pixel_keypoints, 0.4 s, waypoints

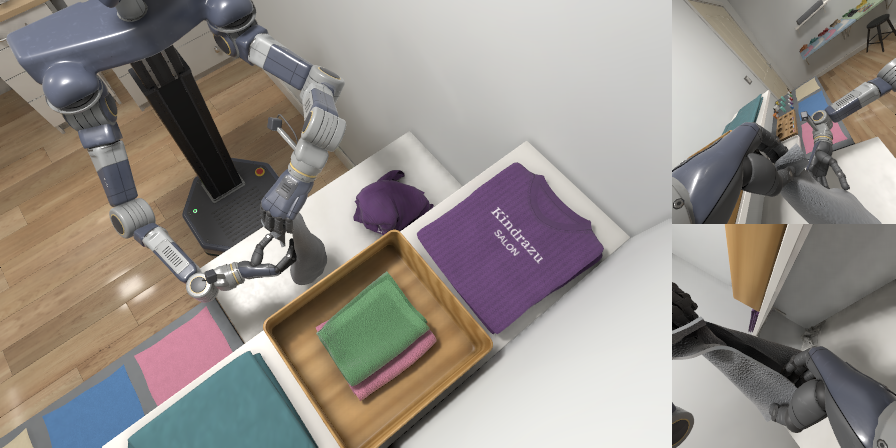R -138 39 1062, 49 -85 21, 87 49 -6, 33, tips 15 23 124, 21 71 126, 4 71 125, -13 72 122, -27 74 109. L -127 -12 903, -10 49 87, 62 -65 44, 2, tips 18 -40 123, 22 -58 125, 4 -56 125, -13 -53 120, -28 -53 109. Base. Camera 1286, 0 -37 -93

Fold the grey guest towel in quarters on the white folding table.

R422581500438514500454527500t500500500i500499500m500499500r500500500l500498500 L441445500444487498440493502t499483493i499511496m500504498r500500500l500500500 B501500500
